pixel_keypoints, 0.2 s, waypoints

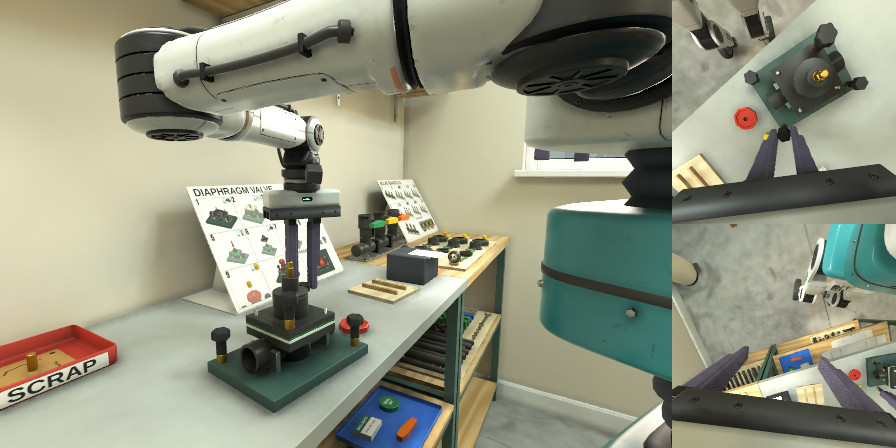R 436 -133 705, 0 99 13, -86 7 -51, 128. L -59 105 660, 0 99 14, -90 6 -44, 24. Base. Camera 1113, 0 -99 -13

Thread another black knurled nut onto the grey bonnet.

R729299500 L465459493459562486473556498 B501500500
